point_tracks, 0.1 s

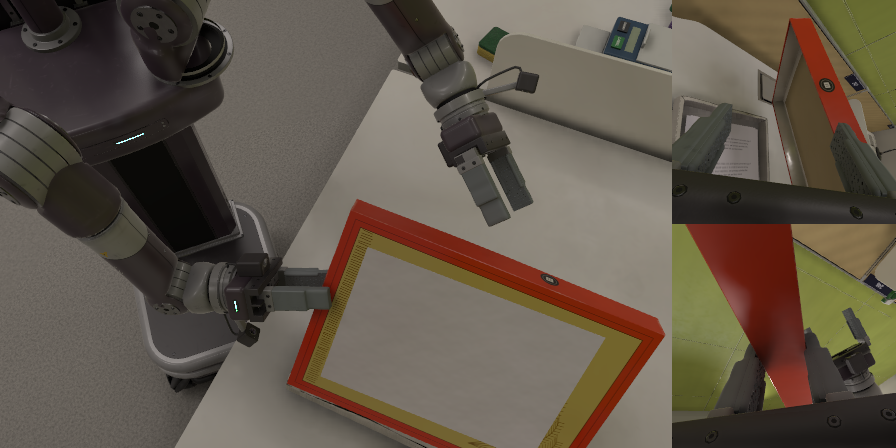R -13 85 797, 96 -2 -27, 24 -38 89, 38. L 223 -23 788, 43 90 -5, -53 21 -82, 94. Camera 1027, -6 -45 -89
0: (240.1, 287.0, 0.829)
1: (319.0, 298.9, 0.771)
2: (330.3, 277.8, 0.823)
10: (467.1, 122.0, 0.794)
11: (493.6, 213.6, 0.741)
12: (520.0, 197.6, 0.835)

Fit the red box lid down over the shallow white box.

0: (240.1, 285.8, 0.836)
1: (321.7, 291.0, 0.789)
2: (329.0, 279.0, 0.835)
10: (469.6, 112.1, 0.810)
11: (489.9, 206.0, 0.771)
12: (524.6, 182.5, 0.854)
